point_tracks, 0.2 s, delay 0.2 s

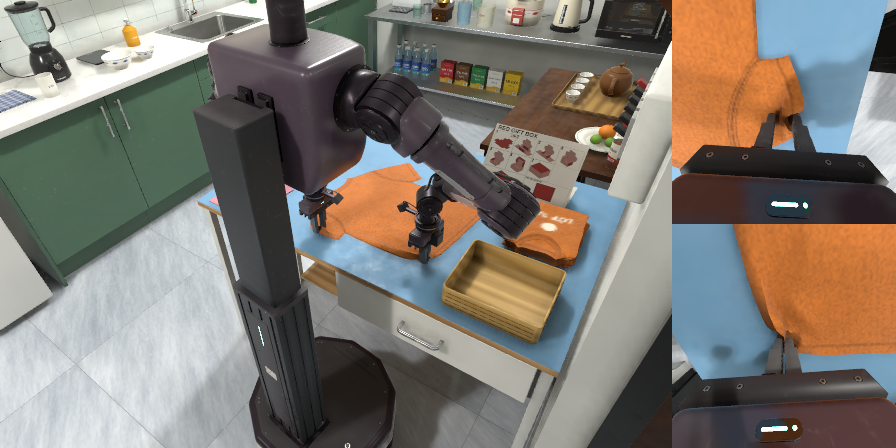R 258 100 1314, 6 77 63, 67 -50 55, 3. L -54 9 1456, 7 78 63, -66 50 -55, 24. Base. Camera 1739, -6 -77 -63
0: (426.0, 225.5, 1.238)
1: (421.1, 259.3, 1.307)
2: (425.5, 255.1, 1.320)
10: (314.9, 195.5, 1.381)
11: (313.6, 229.2, 1.444)
12: (322.9, 222.3, 1.468)
base: (0.000, 0.000, 0.000)

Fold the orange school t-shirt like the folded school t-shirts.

0: (425.9, 226.1, 1.239)
1: (420.9, 260.2, 1.308)
2: (425.6, 255.5, 1.322)
10: (316.2, 195.4, 1.385)
11: (315.9, 228.2, 1.451)
12: (323.0, 222.9, 1.470)
